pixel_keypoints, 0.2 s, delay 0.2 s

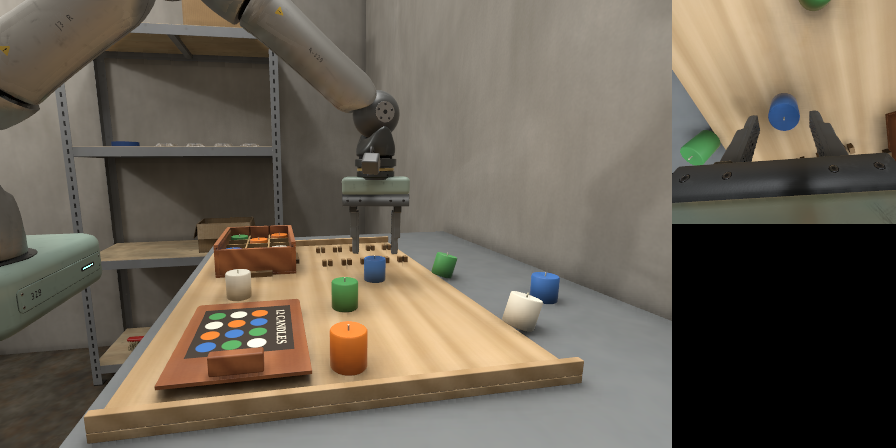R 68 39 626, 1 99 16, -100 -1 10, 56. Base. Camera 1013, -1 -99 -16

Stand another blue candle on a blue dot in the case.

R538441504 B500500500
